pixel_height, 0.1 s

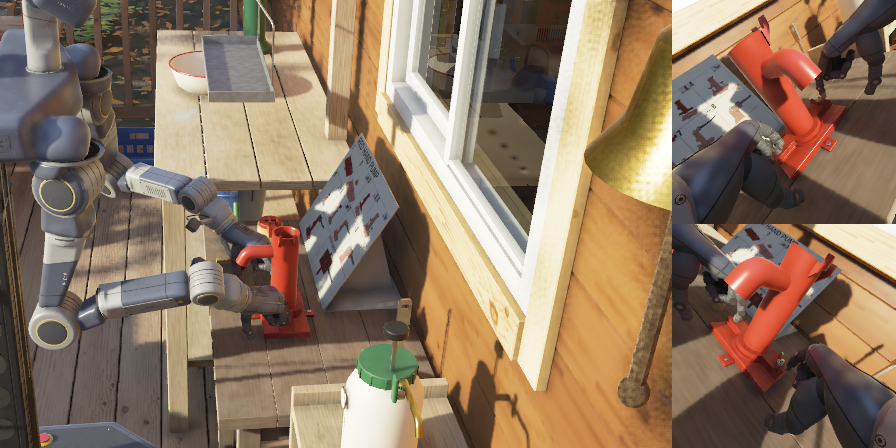R -77 1085 1586, 15 96 22, 81 -25 54, 47, tips 15 5 124, 15 91 125, 6 44 74, -10 40 66, -21 40 60. L -114 1086 1767, 20 96 -17, -93 24 27, 46, tips 15 -6 125, 16 -90 125, 7 -43 74, -10 -40 66, -21 -39 59. Base. Camera 1132, 3 47 88, 100 -6 0

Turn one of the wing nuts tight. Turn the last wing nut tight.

R264324047500498500492t500500500i503483500m500500500r500500499l500500500 L254279046500500500491t500500500i500518500m500500500r500500500l500500500 B500500500
